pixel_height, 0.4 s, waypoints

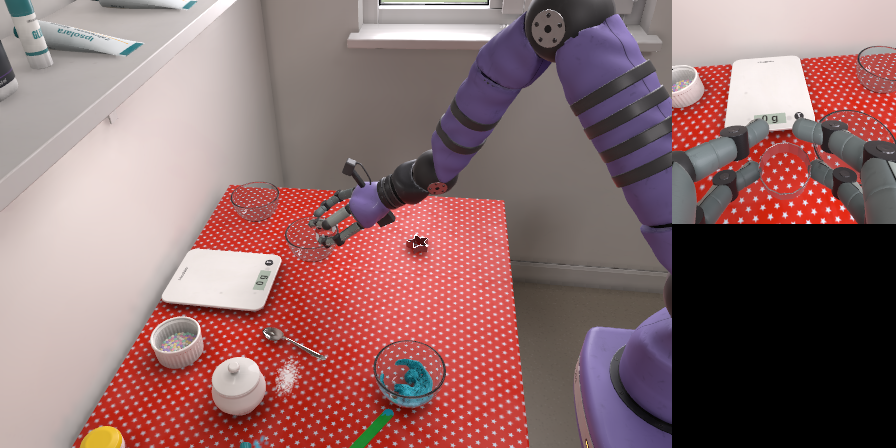R -58 640 856, -80 56 22, 26 0 96, 16, tips 18 -18 144, 18 14 143, -18 26 146, -18 -26 146. Camera 804, -3 60 80, 100 5 0

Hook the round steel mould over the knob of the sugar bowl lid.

R274268162500476500499t500500500i500499499m500487496r500512497
